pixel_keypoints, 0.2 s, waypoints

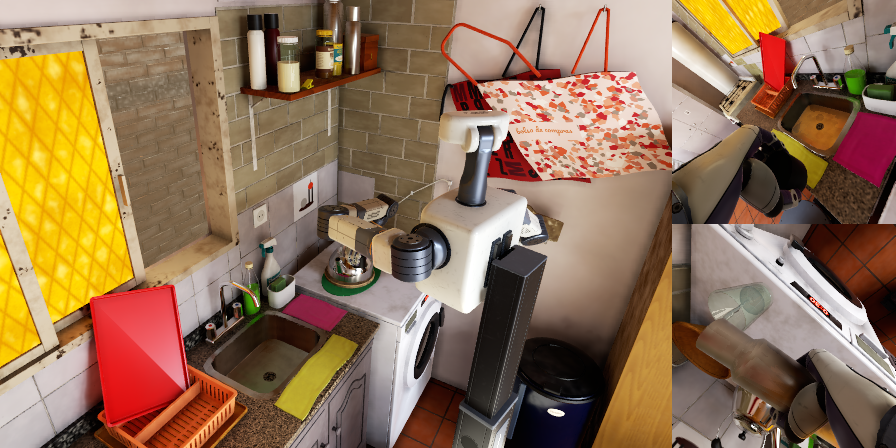R 338 166 2029, -85 -26 45, 2 85 52, 14, tips 16 23 121, 20 57 123, 7 47 123, -12 53 120, -27 73 109. L 81 128 1698, -1 89 46, 83 -25 49, 46, tips 15 -15 124, 20 -75 125, 3 -76 125, -12 -68 121, -28 -83 110. Base. Camera 1211, 1 -89 -46

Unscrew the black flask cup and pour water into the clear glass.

R601566498575551501575556497t504541484i500479492m499491495r500498499l500498500 L522507499526547497515553502t502465490i499522494m501514496r501501499l500500500 B500500500
